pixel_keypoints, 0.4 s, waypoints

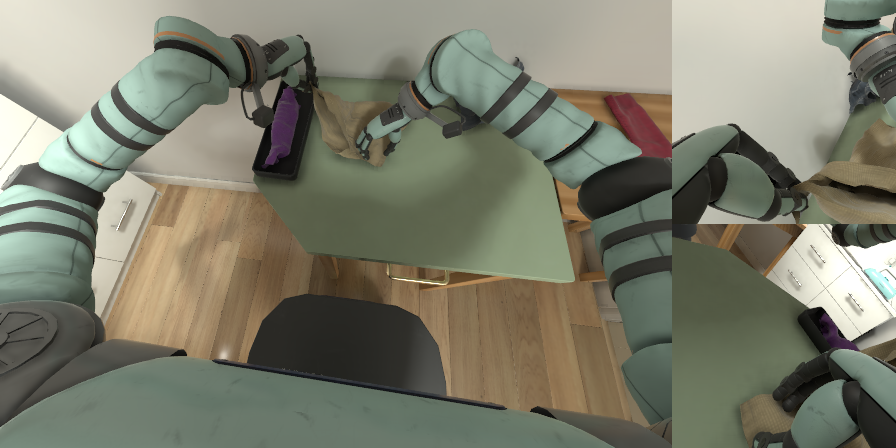R 92 -158 501, 4 34 94, -99 10 0, 31, tips 13 18 104, 18 62 106, 3 61 105. L -45 -258 411, 33 -1 94, -59 78 21, 0, tips 13 -32 106, 17 -43 106, 3 -40 106. Base. Camera 1203, -4 -33 -94

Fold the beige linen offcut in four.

R548333522552395517526399517t500499500i500500500m500501500 L435211500470299502479280499t501482494i500510496m501505497 B500500500
